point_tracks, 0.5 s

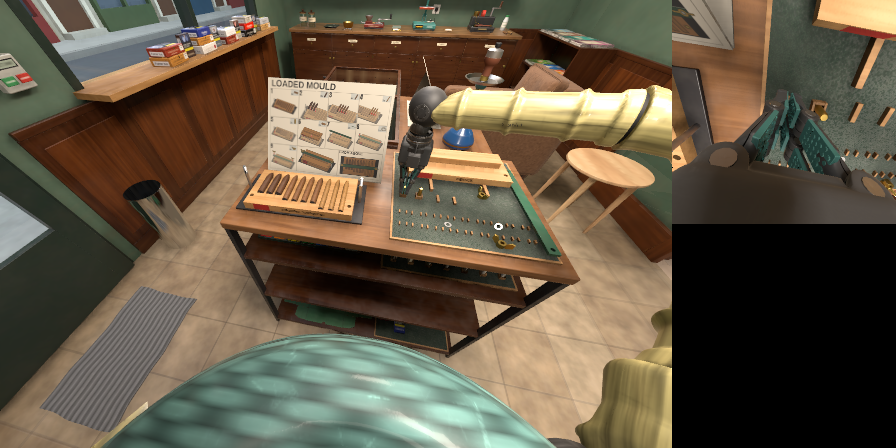R 218 -122 703, 0 67 75, 94 25 -22, 3. Camera 492, 0 -67 -74
0: (414.5, 149.1, 0.613)
1: (400.8, 183.2, 0.705)
2: (408.2, 184.7, 0.700)

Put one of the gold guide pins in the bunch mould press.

0: (415.4, 135.8, 0.586)
1: (401.4, 173.1, 0.678)
2: (408.2, 174.6, 0.673)
